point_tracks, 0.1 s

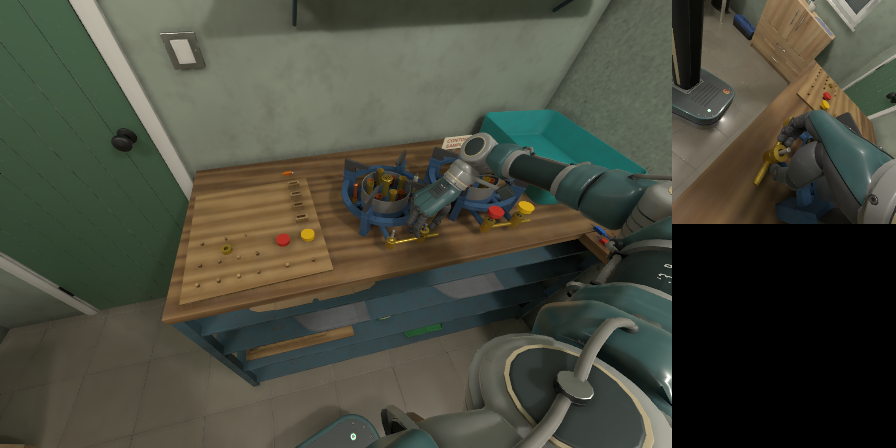R 235 13 673, 0 67 75, -92 28 -25, 35, tips 15 21 124, 23 72 125, 7 72 125, -10 40 66, -21 39 60. Base. Head -28 48. Camera 583, 0 -67 -75
0: (436.7, 193.9, 0.583)
1: (431.8, 224.8, 0.680)
2: (414.4, 230.8, 0.666)
3: (0.015, 0.021, 0.124)
4: (0.023, 0.072, 0.125)
5: (0.007, 0.072, 0.125)
6: (-0.010, 0.040, 0.066)
7: (-0.021, 0.039, 0.060)
base: (0.000, 0.000, 0.000)
head: (-0.488, 0.838)

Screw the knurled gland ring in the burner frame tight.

0: (436.0, 194.3, 0.584)
1: (427.6, 222.1, 0.687)
2: (418.1, 234.3, 0.659)
3: (0.015, 0.022, 0.124)
5: (0.007, 0.072, 0.126)
6: (-0.010, 0.040, 0.065)
